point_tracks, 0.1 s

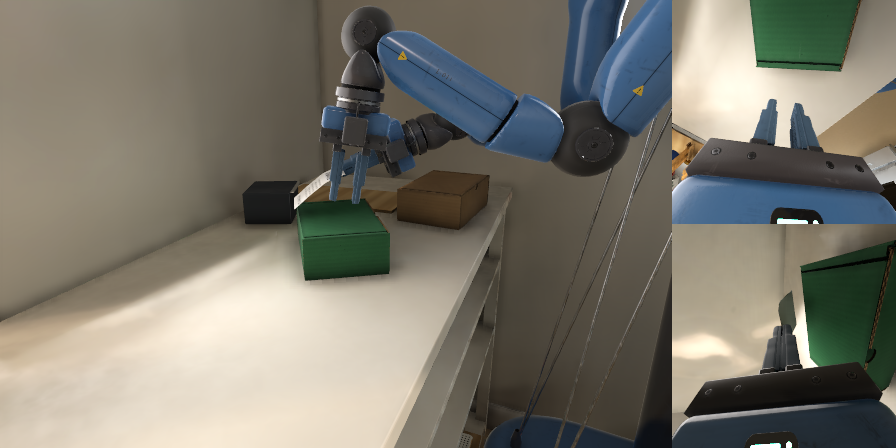R 18 -105 877, -92 40 4, 39 86 33, 0. L 14 -47 703, -14 95 28, 99 14 0, 22. Base. Camera 342, -3 -95 -32
0: (403.1, 141.2, 0.872)
1: (342.3, 162.3, 0.874)
2: (346.4, 171.9, 0.880)
10: (356.4, 111.0, 0.670)
11: (358.1, 193.9, 0.703)
12: (330.4, 189.8, 0.703)
base: (0.000, 0.000, 0.000)

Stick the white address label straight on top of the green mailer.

0: (412.8, 145.0, 0.848)
1: (350.5, 166.9, 0.845)
2: (355.0, 177.4, 0.853)
10: (345.8, 109.5, 0.683)
11: (349.9, 189.9, 0.722)
12: (322.9, 187.6, 0.716)
